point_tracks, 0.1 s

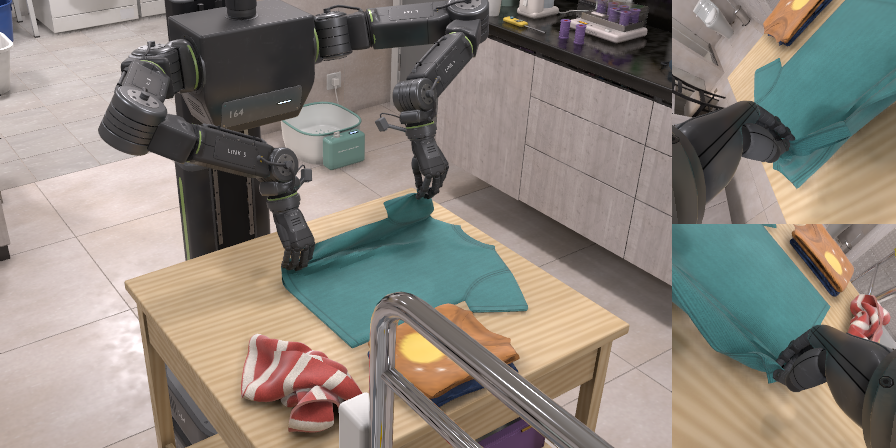R -79 72 1699, -16 72 67, 58 62 -52, 1, tips 13 34 103, 18 48 105, 3 47 104, -11 44 102, -23 45 92. L 176 -69 1801, -13 72 68, -51 -64 57, 0, tips 11 -45 100, 20 -48 106, 3 -50 106, -10 -41 102, -23 -43 92. Base. Camera 1776, -1 -87 -50
0: (303.9, 215.3, 1.618)
1: (292.6, 255.8, 1.705)
2: (298.4, 262.5, 1.694)
3: (0.013, 0.034, 0.103)
4: (0.018, 0.048, 0.105)
5: (0.003, 0.047, 0.104)
6: (-0.011, 0.044, 0.102)
7: (-0.023, 0.045, 0.092)
10: (430.4, 145.6, 1.720)
11: (415.7, 187.3, 1.807)
12: (421.2, 193.1, 1.796)
13: (0.011, -0.045, 0.100)
14: (0.020, -0.048, 0.106)
15: (0.003, -0.050, 0.106)
16: (-0.010, -0.041, 0.102)
17: (-0.023, -0.043, 0.092)
base: (0.000, 0.000, 0.000)

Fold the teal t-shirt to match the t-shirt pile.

0: (308.0, 220.6, 1.608)
1: (294.1, 256.1, 1.700)
2: (299.2, 263.4, 1.691)
3: (0.014, 0.048, 0.097)
4: (0.017, 0.039, 0.102)
5: (0.003, 0.044, 0.104)
6: (-0.011, 0.044, 0.103)
10: (437.4, 151.7, 1.705)
11: (419.9, 189.9, 1.798)
12: (425.0, 196.4, 1.787)
13: (0.015, -0.050, 0.098)
14: (0.017, -0.036, 0.101)
15: (0.004, -0.042, 0.103)
16: (-0.010, -0.042, 0.102)
